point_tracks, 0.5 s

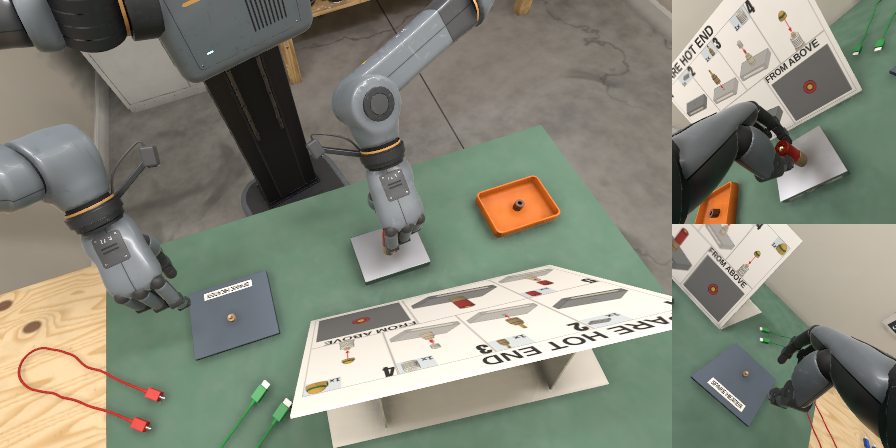R -240 94 560, 13 49 86, 42 76 -50, 24, tips 17 18 123, 26 74 125, 6 44 75, -13 41 67. L 90 20 632, 13 49 86, -35 -79 50, 6, tips 14 -31 123, 25 -62 124, 6 -45 64, -14 -43 57. Base. Camera 653, -11 -45 -88
0: (122.6, 251.8, 0.456)
1: (169.0, 274.3, 0.571)
2: (175.2, 299.5, 0.549)
3: (0.017, 0.018, 0.123)
4: (0.026, 0.074, 0.125)
5: (0.006, 0.044, 0.075)
6: (-0.013, 0.041, 0.067)
10: (388.6, 194.9, 0.528)
11: (385.9, 228.6, 0.638)
12: (392.3, 241.1, 0.625)
13: (0.014, -0.031, 0.123)
14: (0.025, -0.062, 0.124)
15: (0.006, -0.045, 0.064)
16: (-0.014, -0.043, 0.057)
base: (0.000, 0.000, 0.000)

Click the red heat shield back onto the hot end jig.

0: (122.6, 251.6, 0.457)
1: (169.0, 274.1, 0.571)
2: (175.2, 299.4, 0.549)
3: (0.017, 0.019, 0.123)
10: (388.4, 199.2, 0.539)
11: (386.5, 233.0, 0.647)
12: (391.4, 242.6, 0.637)
13: (0.023, -0.069, 0.105)
14: (0.022, -0.028, 0.105)
16: (-0.013, -0.043, 0.057)
